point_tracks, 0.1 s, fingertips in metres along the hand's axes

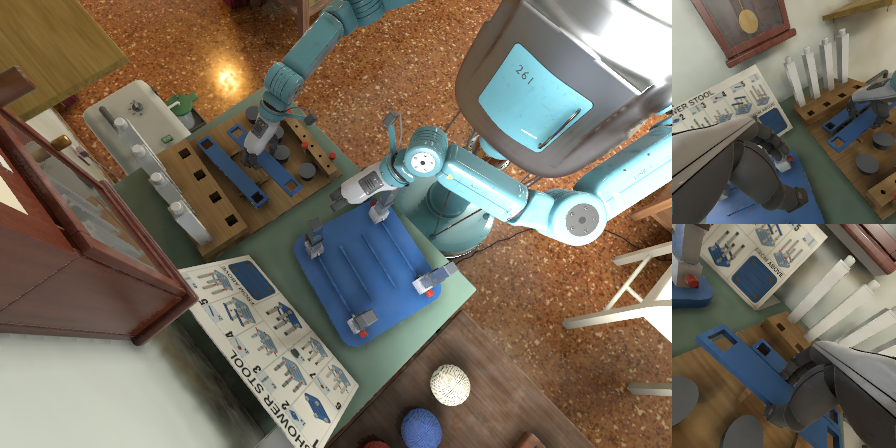R -189 -173 1001, -6 32 95, -70 66 -27, 35, tips 16 22 124, 20 73 125, 4 73 125. L 29 -75 832, -18 2 98, 80 -58 16, 53, tips 15 -13 124, 21 -81 126, 4 -81 125. Base. Camera 1732, 7 -32 -95
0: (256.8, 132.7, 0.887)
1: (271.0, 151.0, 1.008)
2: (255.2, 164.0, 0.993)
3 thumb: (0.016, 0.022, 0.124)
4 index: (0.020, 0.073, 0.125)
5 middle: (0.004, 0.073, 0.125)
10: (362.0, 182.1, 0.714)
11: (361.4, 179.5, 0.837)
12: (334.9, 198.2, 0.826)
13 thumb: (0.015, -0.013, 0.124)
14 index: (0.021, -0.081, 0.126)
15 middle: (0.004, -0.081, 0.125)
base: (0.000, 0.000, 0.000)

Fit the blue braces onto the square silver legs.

0: (271.8, 137.8, 0.862)
1: (283.1, 157.9, 0.981)
2: (271.6, 167.9, 0.970)
3 thumb: (0.017, 0.041, 0.119)
4 index: (0.020, 0.059, 0.122)
5 middle: (0.004, 0.066, 0.123)
10: (364.7, 179.2, 0.711)
11: (363.6, 178.6, 0.836)
12: (338.3, 198.8, 0.823)
14 index: (0.021, -0.080, 0.126)
